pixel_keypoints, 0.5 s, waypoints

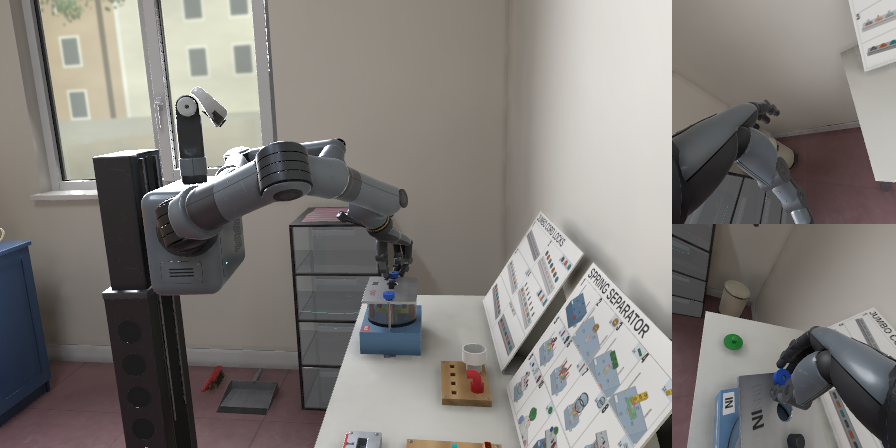R 145 122 1384, 5 97 22, 73 -19 66, 27, tips 17 25 124, 25 68 125, 6 68 125, -13 40 66. L 96 -15 1715, 5 97 22, -94 13 -33, 96, tips 17 32 109, 31 -126 110, 6 -127 111, -20 -126 107. Base. Camera 573, -5 -98 -22

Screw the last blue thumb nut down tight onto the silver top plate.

R554502500551571505559567495t501510498i500492498m500494498r500501500 L528436500t500500500i500500500m500500500r500500500 B500500500
